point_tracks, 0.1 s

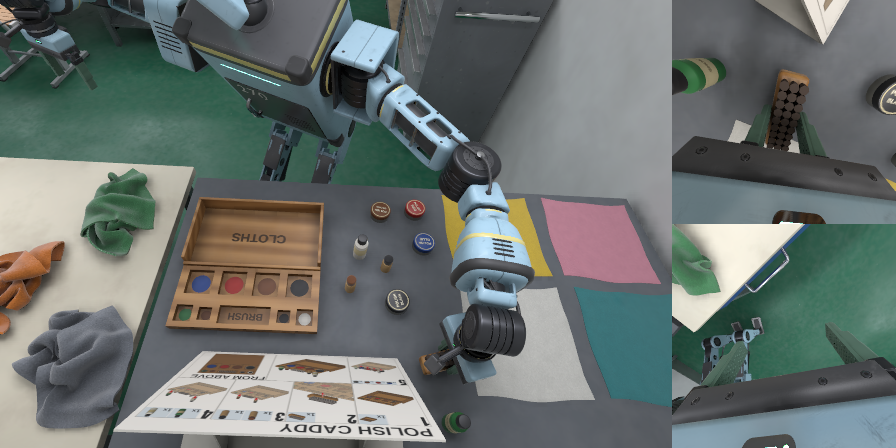R -696 -391 893, -4 54 84, -89 -40 21, 110. L 232 277 690, -5 55 83, -22 -82 53, 35. Base. Camera 770, 4 -54 -84
0: (42.7, 30.0, 0.792)
1: (91.7, 83.8, 0.879)
2: (56.0, 68.9, 0.907)
10: (470.0, 342.8, 0.590)
11: (442.5, 343.9, 0.705)
12: (453.3, 371.6, 0.676)
base: (0.000, 0.000, 0.000)

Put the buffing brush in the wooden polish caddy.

0: (42.7, 29.9, 0.793)
1: (91.7, 83.7, 0.879)
2: (56.0, 68.9, 0.907)
10: (467.5, 329.8, 0.567)
11: (440.6, 334.0, 0.681)
12: (450.3, 360.0, 0.654)
